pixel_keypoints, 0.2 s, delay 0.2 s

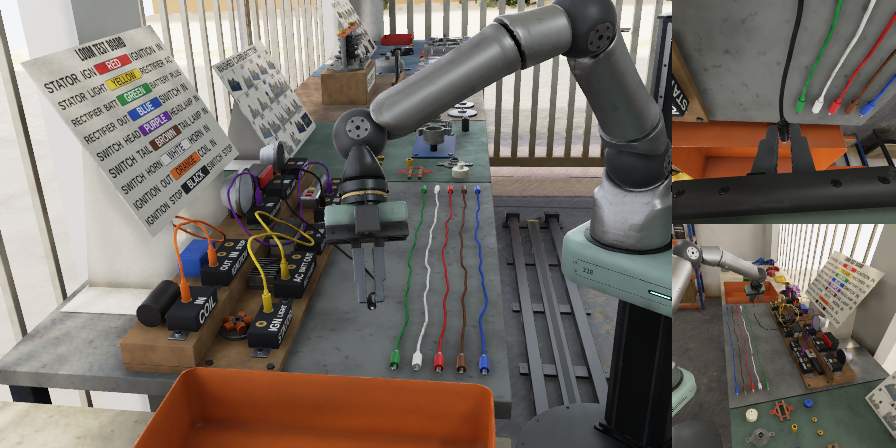R 47 94 919, 6 98 -19, 100 -6 1, 12. Base. Camera 527, -5 -92 -39

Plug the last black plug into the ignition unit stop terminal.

R511412463514546494528543497 B500500500
